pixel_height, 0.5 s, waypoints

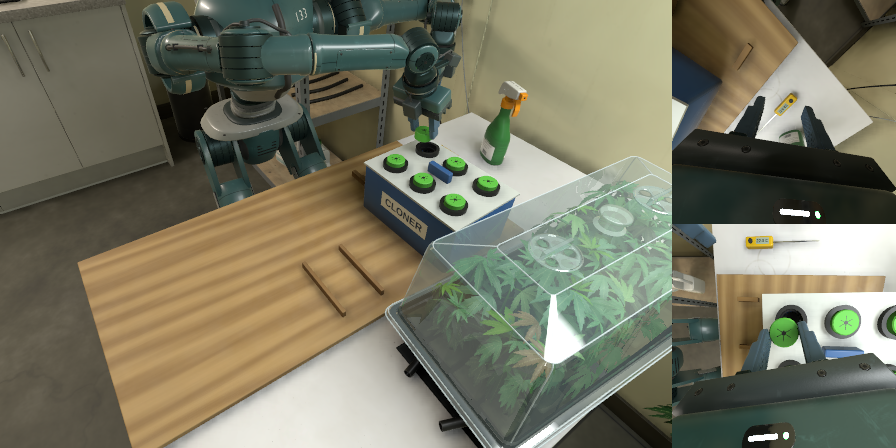R 200 477 818, 24 93 29, 75 1 -66, 39. L 255 516 1028, 0 100 2, 45 -2 89, 52. Base. Camera 681, 1 68 73, 100 -1 0

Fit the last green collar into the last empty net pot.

R429129201500500499498 L429100166 B500500500
